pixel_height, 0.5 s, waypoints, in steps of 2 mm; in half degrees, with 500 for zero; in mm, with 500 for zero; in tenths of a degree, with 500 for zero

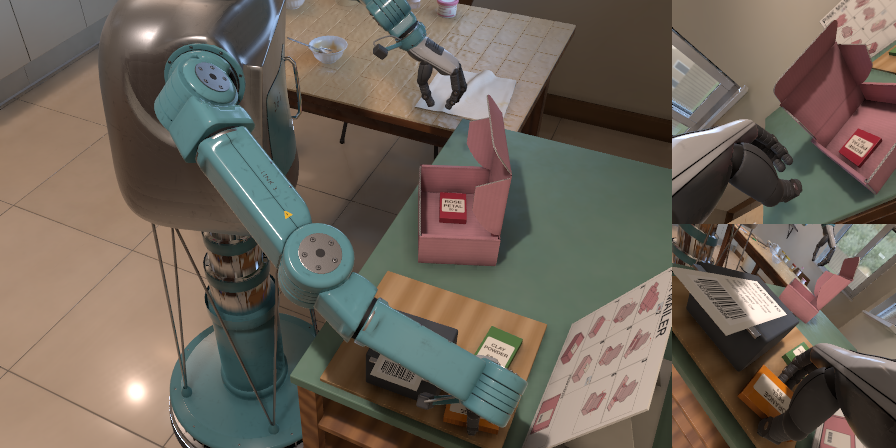R 196 956 640, 0 100 1, 27 -1 96, 51, tips 15 9 124, 21 75 125, 4 75 126. L 198 789 1271, 7 100 -1, -96 7 26, 22, tips 16 -28 124, 21 -66 125, 5 -65 125. Base. Camera 1780, -2 66 75, 100 2 0

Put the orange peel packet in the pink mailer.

R475406412501500500481t501519498i500489498m500494498 L439100495500501500501t500500500i500500500m500500500 B500499500
